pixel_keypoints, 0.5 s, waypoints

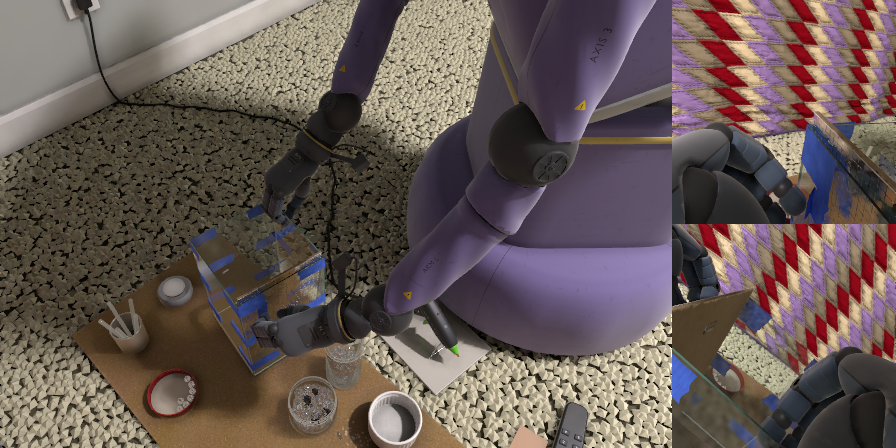R -88 -14 930, -16 72 67, -78 32 -53, 0, tips 16 32 104, 26 44 105, 7 44 105. L -96 150 847, -47 3 88, 78 -45 43, 11, tips 17 -24 105, 26 -51 105, 7 -51 105. Camera 942, 0 -65 -76

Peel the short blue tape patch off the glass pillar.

R458405510456484510446489510t504525488i500483490m500492496 L470660500447635502429652499t500500499i500498500m500495501
